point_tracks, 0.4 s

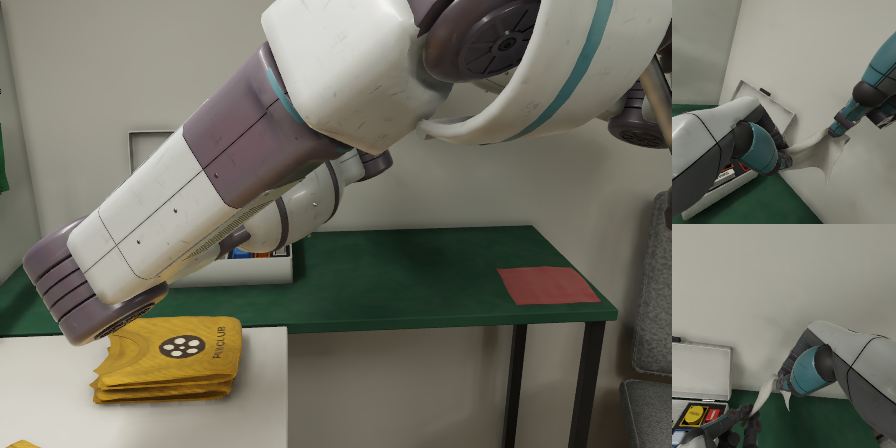R 47 -226 1227, -32 80 50, 19 -47 86, 0, tips 21 49 154, 25 67 156, 9 54 85. L -7 -127 1228, 24 20 95, 90 33 -29, 0, tips 21 -46 154, 25 -65 155, 9 -56 78. Base. Camera 519, -1 -94 -35
0: (383.0, 43.5, 1.167)
1: (359.2, 105.0, 1.219)
2: (360.8, 101.7, 1.236)
3: (0.021, 0.049, 0.154)
4: (0.025, 0.067, 0.156)
5: (0.009, 0.054, 0.085)
10: (314.4, 135.1, 1.114)
11: (336.2, 157.3, 1.225)
12: (326.7, 154.2, 1.231)
13: (0.021, -0.046, 0.154)
14: (0.025, -0.065, 0.155)
15: (0.009, -0.056, 0.078)
base: (0.000, 0.000, 0.000)

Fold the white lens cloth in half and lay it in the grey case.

0: (384.5, 52.1, 1.172)
1: (361.0, 113.4, 1.221)
2: (361.9, 110.1, 1.238)
3: (0.021, 0.056, 0.152)
4: (0.025, 0.060, 0.154)
10: (299.8, 128.7, 1.123)
11: (327.5, 159.8, 1.225)
12: (319.4, 155.6, 1.234)
13: (0.022, -0.057, 0.150)
14: (0.027, -0.054, 0.151)
15: (0.009, -0.056, 0.079)
